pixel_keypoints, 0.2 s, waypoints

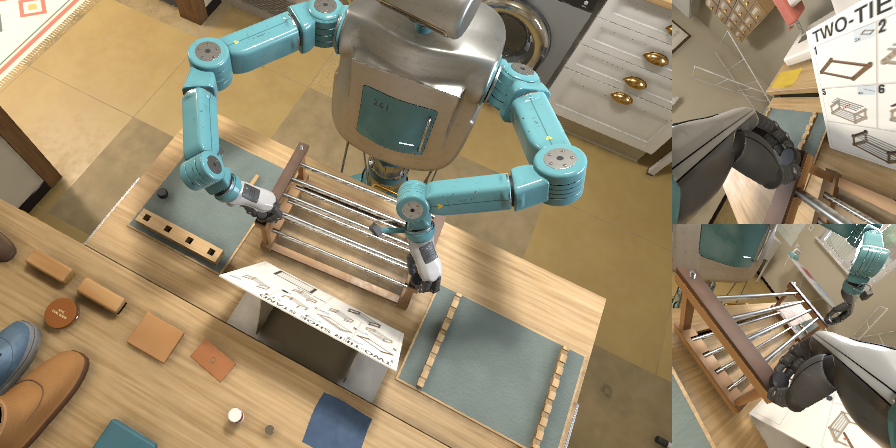R -179 -24 1184, -6 42 91, 99 16 -1, 21, tips 15 29 124, 24 65 125, 6 65 125. L 188 126 1131, -5 43 90, -52 -78 34, 22, tips 15 -28 124, 24 -65 125, 6 -65 124. Base. Camera 1271, 5 -43 -90

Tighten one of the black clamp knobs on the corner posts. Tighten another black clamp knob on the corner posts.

R421448501422479503430488498t501509497i499497499m500493498 L591551500580571499581588501t501483495i498510497m500507498 B500500500
